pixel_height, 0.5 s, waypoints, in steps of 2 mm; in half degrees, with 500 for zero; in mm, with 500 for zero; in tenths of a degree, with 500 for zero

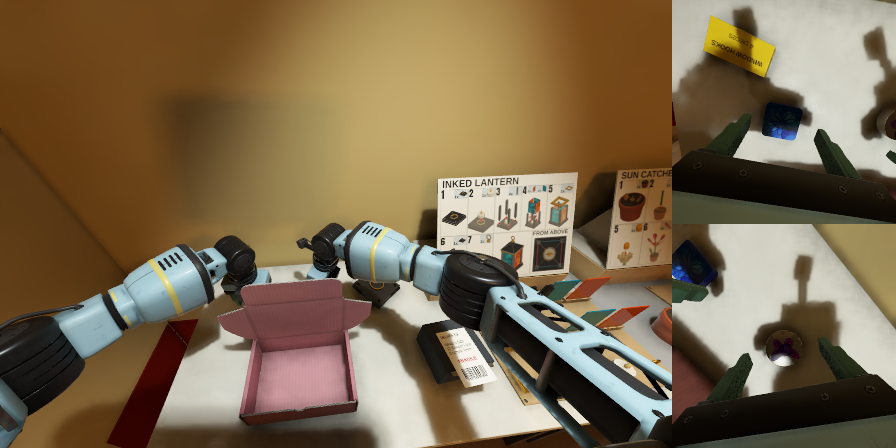R -54 570 422, -19 98 7, 40 1 91, 92. L -232 577 380, 0 100 8, 100 0 0, 88. Base. Camera 1381, 0 61 79, 100 0 0

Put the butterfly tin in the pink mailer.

R318295387500500500500 L258306385 B500500500
